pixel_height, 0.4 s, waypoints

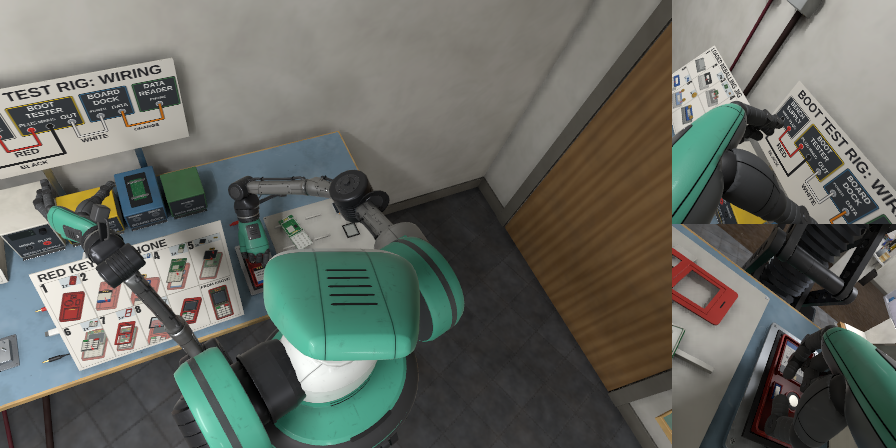R -66 1307 639, 2 100 -6, 33 -7 -94, 10, tips 18 29 106, 18 63 108, 6 45 64, -10 43 56, -22 41 51. L -406 866 556, -12 27 96, 99 4 11, 96, tips 15 12 123, 21 -106 124, 4 -106 125, -13 -107 122, -28 -104 102. Base. Camera 1326, 10 86 50, 99 -11 0

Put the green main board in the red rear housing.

R260255025500500500499t500501500i500500500m500499510r500497509l500498507 L077185460 B500500500
